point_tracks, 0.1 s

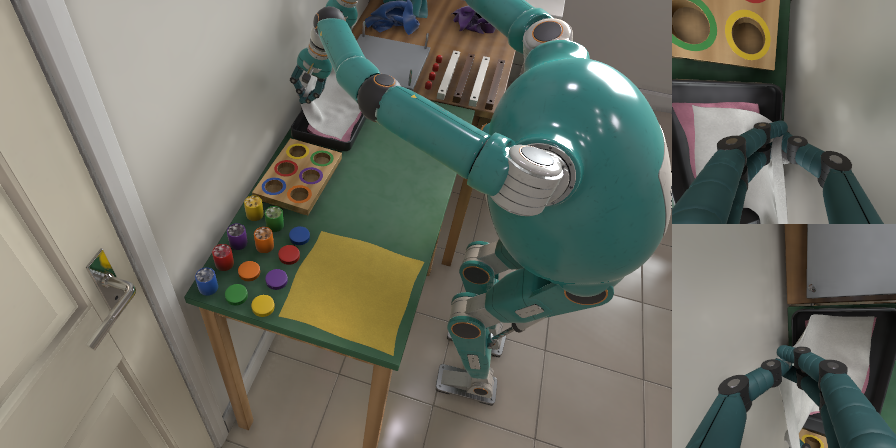R -21 -506 1563, -32 54 78, 89 45 5, 0, tips 0 0 144, 12 1 146, -12 3 146. L -88 -342 1467, -31 53 79, -89 -45 -5, 0, tips 0 0 143, 12 -4 147, -12 -4 147. Base. Camera 1009, 1 -65 -76
0: (341.5, 8.4, 1.469)
1: (324.5, 42.4, 1.562)
2: (330.9, 45.7, 1.563)
3: (0.000, 0.000, 0.144)
4: (0.012, 0.001, 0.146)
5: (-0.012, 0.003, 0.146)
10: (314.7, 59.6, 1.372)
11: (298.7, 92.5, 1.466)
12: (305.4, 96.0, 1.467)
13: (0.000, 0.000, 0.143)
14: (0.012, -0.004, 0.147)
15: (-0.012, -0.004, 0.147)
base: (0.000, 0.000, 0.000)

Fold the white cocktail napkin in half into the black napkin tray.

0: (341.5, 11.6, 1.477)
1: (324.9, 45.4, 1.570)
2: (331.2, 48.6, 1.571)
3: (0.000, 0.029, 0.122)
4: (0.012, -0.023, 0.130)
5: (-0.012, -0.021, 0.131)
10: (314.7, 62.0, 1.379)
11: (299.1, 94.9, 1.473)
12: (305.8, 98.3, 1.474)
13: (0.000, -0.027, 0.124)
14: (0.012, 0.021, 0.132)
15: (-0.012, 0.023, 0.130)
